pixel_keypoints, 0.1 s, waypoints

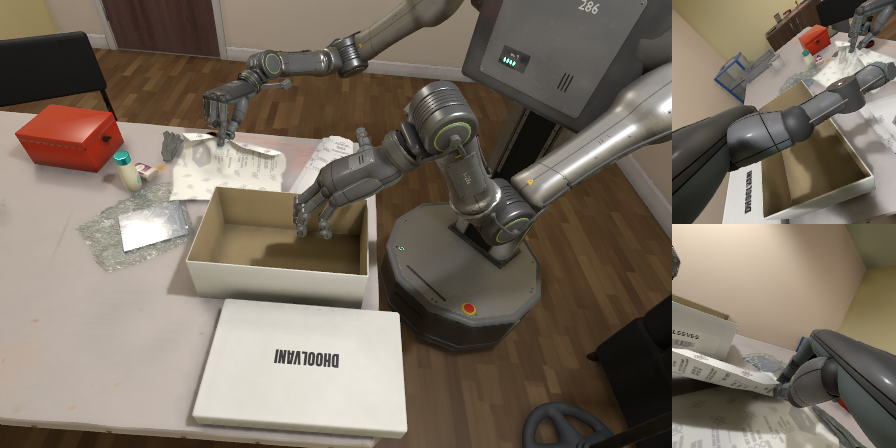R -281 -208 940, -23 96 14, -48 1 -88, 0, tips 18 47 149, 20 62 150, 8 54 74, -12 51 66, -26 50 60. L 10 -11 669, -9 68 73, 100 3 9, 82, tips 146 -24 50, 25 -124 148, 5 -124 149, -15 -125 145, -32 -83 130. Camera 1367, 7 -67 -74

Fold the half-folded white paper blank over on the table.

R396301498390375499384373499t500515495i502486496m500499501r500500501l500500500 L506385544527478522472453555t500500500l502500500
